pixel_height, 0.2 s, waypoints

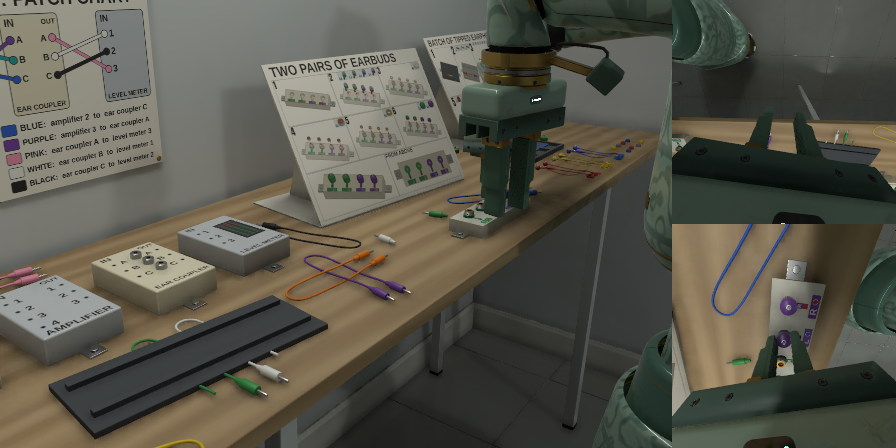R 282 360 1129, 0 100 -2, 94 -1 -33, 19. L 176 216 647, 1 100 -1, -77 0 -64, 29. Base. Camera 405, 0 35 94, 100 0 0

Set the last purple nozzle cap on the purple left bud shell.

R492192043500500500490 L506199189
